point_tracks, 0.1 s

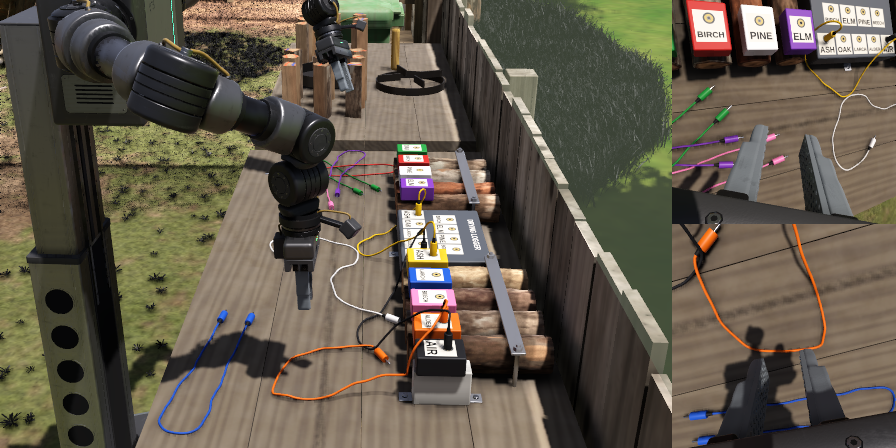R -51 122 1389, 4 93 38, -7 38 -92, 27. L 25 -344 2086, 31 95 -4, -38 9 -92, 27. Base. Camera 1701, 0 -91 -42
0: (300.4, 230.0, 1.344)
1: (305.5, 290.0, 1.411)
2: (302.7, 302.9, 1.368)
10: (330.2, 40.4, 2.090)
11: (341.5, 84.9, 2.064)
12: (348.5, 86.1, 2.108)
base: (0.000, 0.000, 0.000)

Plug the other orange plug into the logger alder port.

0: (308.2, 225.2, 1.360)
1: (310.4, 286.4, 1.422)
2: (315.1, 297.7, 1.379)
10: (330.1, 40.4, 2.090)
11: (341.4, 84.9, 2.064)
12: (348.4, 86.1, 2.107)
base: (0.000, 0.000, -0.001)
